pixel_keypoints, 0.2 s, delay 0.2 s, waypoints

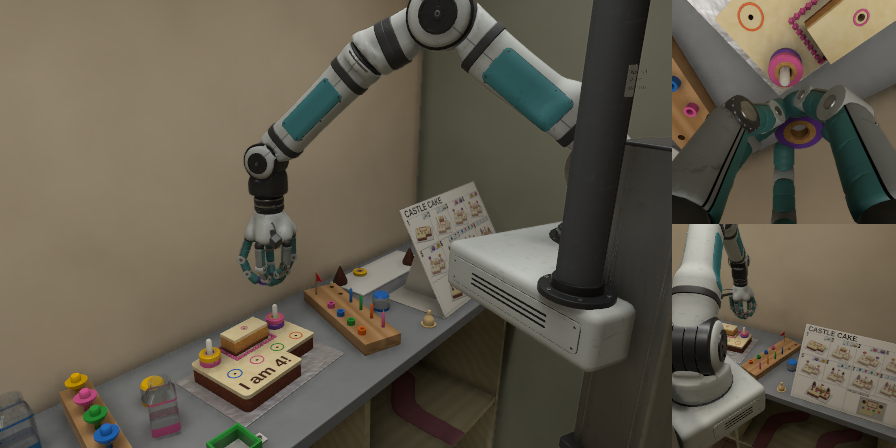R -132 114 1019, 1 95 32, -76 -20 62, 38, tips 0 -5 146, 11 -3 145, 22 32 146, -21 29 147, -11 -3 146. Camera 1441, -1 -95 -31

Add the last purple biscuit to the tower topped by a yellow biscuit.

R399510413410602419396592412t500507495i492504495m491490496r509490496l512503493
